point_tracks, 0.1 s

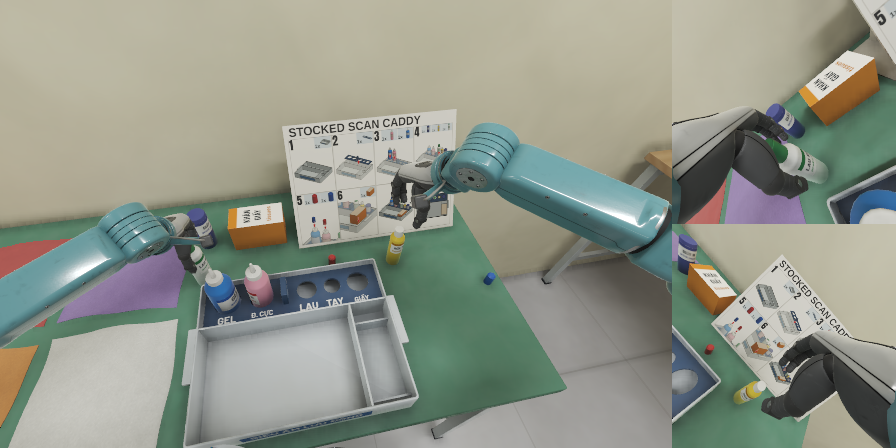R 142 -28 612, 0 66 75, -34 -71 62, 54, tips 15 12 125, 22 82 125, 4 82 126. L -308 62 662, 0 66 75, 30 72 -63, 62, tips 15 -9 124, 21 -86 126, 4 -86 126. Base. Head 0 49. Camera 646, 0 -66 -75
0: (419.6, 159.6, 0.522)
1: (416.6, 222.3, 0.589)
2: (398.3, 196.6, 0.635)
3: (0.015, 0.012, 0.125)
4: (0.022, 0.082, 0.125)
5: (0.004, 0.082, 0.126)
10: (168.4, 214.0, 0.572)
11: (191.2, 267.8, 0.636)
12: (190.7, 237.8, 0.688)
13: (0.015, -0.009, 0.124)
14: (0.021, -0.086, 0.126)
15: (0.004, -0.086, 0.126)
base: (0.000, 0.000, 0.000)
head: (-0.001, 0.851)

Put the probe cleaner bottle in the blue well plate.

0: (419.6, 159.7, 0.522)
1: (416.6, 222.3, 0.589)
2: (398.3, 196.6, 0.635)
3: (0.015, 0.013, 0.125)
5: (0.004, 0.081, 0.126)
10: (170.0, 217.1, 0.578)
11: (192.6, 270.0, 0.642)
12: (191.9, 240.0, 0.694)
13: (0.015, -0.008, 0.124)
head: (-0.003, 0.851)
